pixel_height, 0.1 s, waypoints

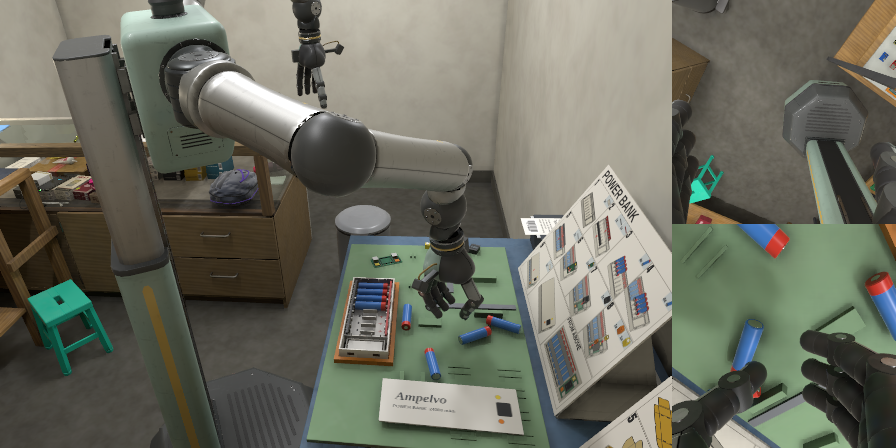R 181 664 800, 13 99 5, -73 6 68, 25, tips 0 -22 145, 23 21 146, 0 21 146, -23 21 147. L -90 433 1477, 0 100 0, 34 0 -94, 126, tips 0 76 145, 23 -74 147, 0 -74 147, -23 -74 147. Base. Camera 735, -3 50 87, 100 7 0

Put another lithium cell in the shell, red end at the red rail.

R466313066500533509501t500499500i500500500m500501501r500500500 L314095302 B500500500
